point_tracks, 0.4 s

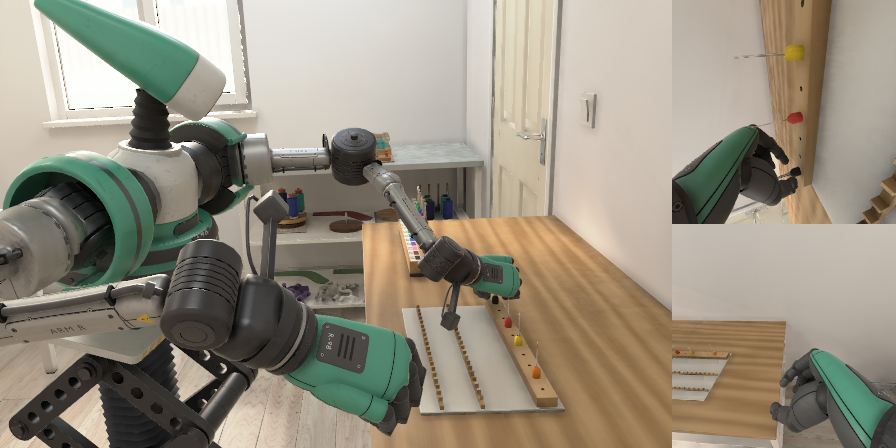R 45 158 566, 20 60 78, 96 3 -27, 13, tips 15 27 124, 15 67 126, 6 44 74, -10 41 66, -21 39 60. L 315 140 1165, 19 33 93, -98 -2 21, 10, tips 16 -29 125, 15 -65 126, 6 -44 74, -10 -41 66, -21 -39 60. Base. Camera 522, -5 -96 -28
0: (361.5, 331.8, 0.473)
1: (365.1, 387.0, 0.571)
2: (399.5, 390.7, 0.562)
3: (0.015, 0.027, 0.124)
4: (0.015, 0.067, 0.126)
5: (0.006, 0.044, 0.074)
6: (-0.010, 0.041, 0.066)
7: (-0.021, 0.039, 0.060)
10: (499.9, 279.7, 1.054)
11: (487.6, 293.9, 1.169)
12: (503.6, 294.7, 1.162)
13: (0.016, -0.029, 0.125)
14: (0.015, -0.065, 0.126)
15: (0.006, -0.044, 0.074)
16: (-0.010, -0.041, 0.066)
17: (-0.021, -0.039, 0.060)
base: (0.000, 0.000, 0.000)

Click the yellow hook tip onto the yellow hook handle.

0: (361.4, 331.9, 0.473)
1: (364.9, 387.1, 0.571)
2: (399.4, 390.8, 0.562)
4: (0.015, 0.066, 0.125)
10: (502.6, 264.3, 1.000)
11: (489.5, 280.7, 1.114)
12: (506.1, 281.4, 1.108)
14: (0.015, -0.064, 0.126)
15: (0.006, -0.043, 0.074)
16: (-0.010, -0.041, 0.065)
